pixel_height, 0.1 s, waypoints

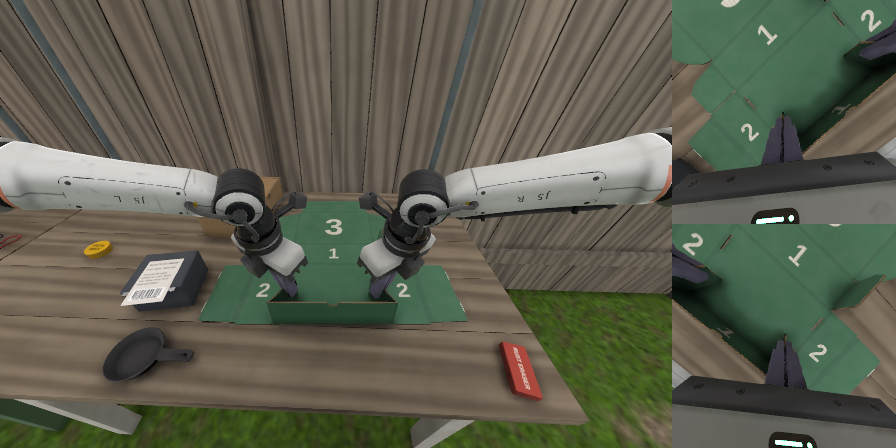R 91 415 291, -10 99 14, 84 1 54, 2. L -101 415 294, 11 98 14, 83 -1 -56, 2. Base. Camera 471, 0 62 78, 100 0 0

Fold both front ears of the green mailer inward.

R387287051500554500534 L278285052500446501534 B500500500
